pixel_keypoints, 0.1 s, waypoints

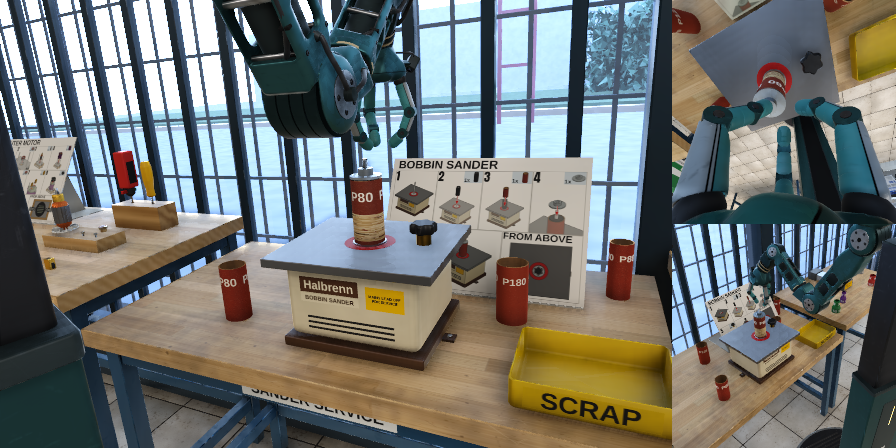R 72 -141 833, 8 96 27, 18 25 -95, 33, tips 0 -24 151, 21 12 151, -22 13 151. Base. Camera 1168, -8 -96 -27

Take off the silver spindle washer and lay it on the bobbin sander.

R525283518527389515534394522t500502499i496498499m505498499 B500500500
